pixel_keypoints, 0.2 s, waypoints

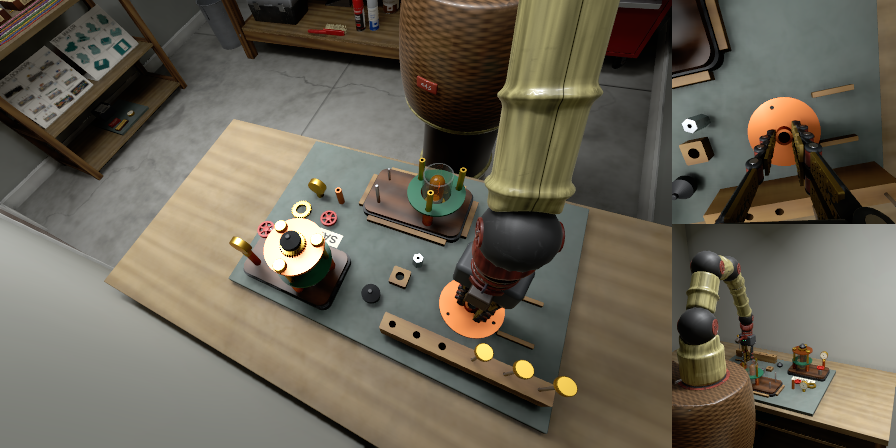R 252 146 593, 19 48 85, 80 44 -42, 24. Base. Camera 668, -19 -49 -85

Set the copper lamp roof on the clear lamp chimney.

R650583486626608485645622492 B500500500
